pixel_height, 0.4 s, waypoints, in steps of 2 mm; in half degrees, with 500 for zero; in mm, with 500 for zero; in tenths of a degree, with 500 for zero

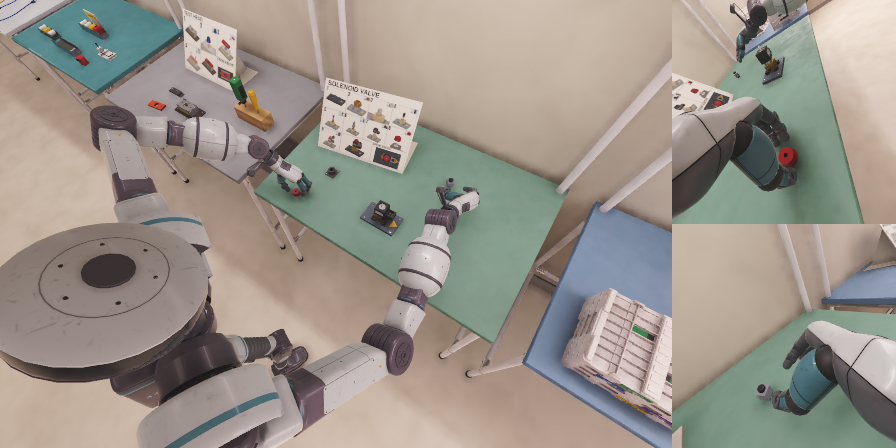R 374 1069 715, -1 58 81, 100 0 1, 28, tips 21 25 153, 22 91 155, 9 54 93. L -277 1119 794, -1 100 0, -97 -1 24, 50, tips 22 -23 153, 34 -93 154, 9 -93 154. Base. Camera 1996, -8 87 48, 100 9 0

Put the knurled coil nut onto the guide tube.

R457189463500500500501t500500500i499500500m500500500 L295190435501501499501t500500499i500500500m500500500 B499500500
